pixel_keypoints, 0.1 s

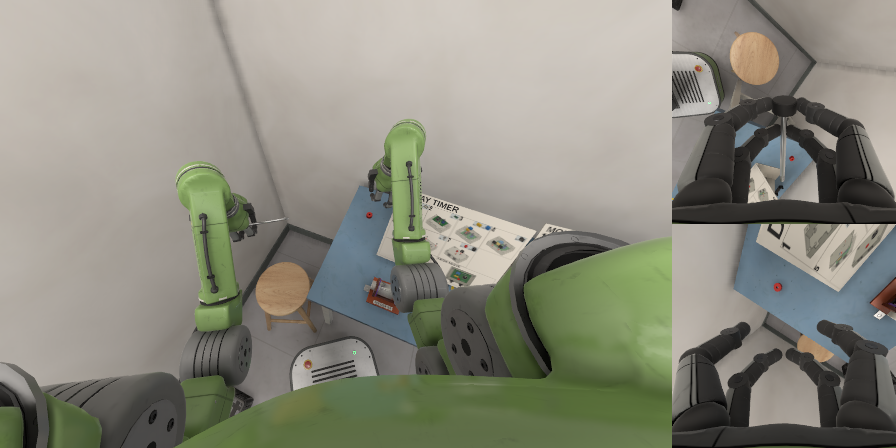R 134 -104 716, -5 28 96, 13 95 -27, 74, tips 19 -45 146, 18 45 147, -18 9 147, -18 -10 147. L -256 3 646, -7 27 96, -20 -95 25, 22, tips 18 19 146, 18 -19 146, -18 -9 147, -18 9 146. Base. Head -13 57. Camera 850, 0 -54 -84

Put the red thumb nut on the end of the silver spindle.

R549433540537441531541476536t500500500i500501500m500500500r500501500 L399490545413501534415514540t500488495i500517493m500519491r500481490 B500500500
